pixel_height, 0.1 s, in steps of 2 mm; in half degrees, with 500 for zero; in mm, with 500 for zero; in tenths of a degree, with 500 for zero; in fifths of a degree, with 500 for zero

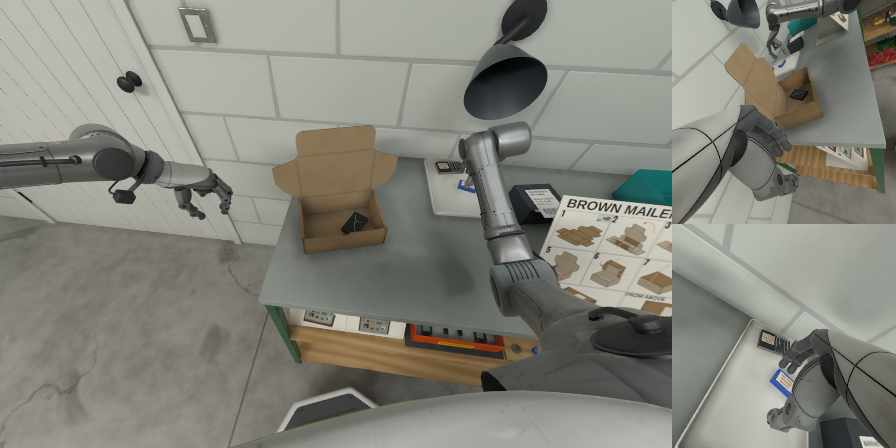R 416 566 648, -1 100 -1, 27 1 96, 61, tips 12 12 134, 26 90 135, 7 90 135, -11 43 71. L -298 477 423, 0 100 0, -87 0 -50, 34, tips 14 -25 134, 25 -76 136, 7 -76 135, -11 -43 72. Base. Head -13 51. Camera 1442, 0 78 63, 100 0 0

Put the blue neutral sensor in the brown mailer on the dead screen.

R474171435501517499501t500500500i500500500m500500500r500500500 L211210482500500500500t500500500i500500500m500501500r500500501 B500500500
